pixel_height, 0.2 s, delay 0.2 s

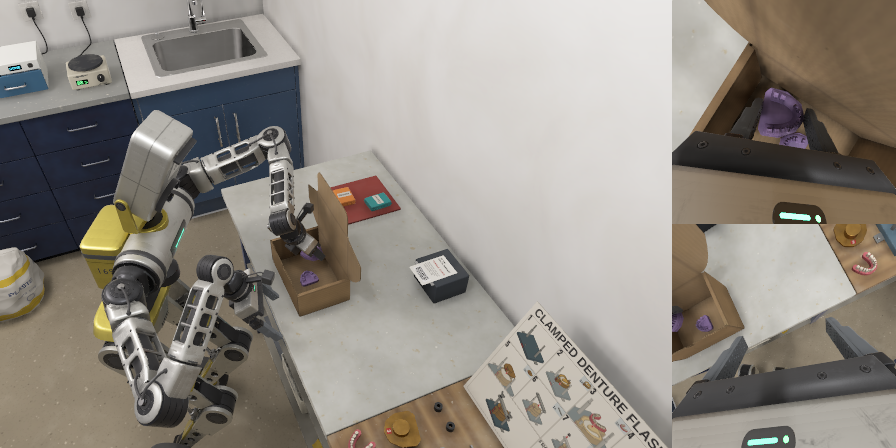R -155 1037 805, 53 85 8, 15 0 -99, 110. L -79 1177 1155, 36 87 34, 68 0 -73, 57. Base. Camera 1242, -1 68 73, 100 1 0

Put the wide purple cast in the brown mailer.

R274314206500500500500 L313260020500500500492 B500500500
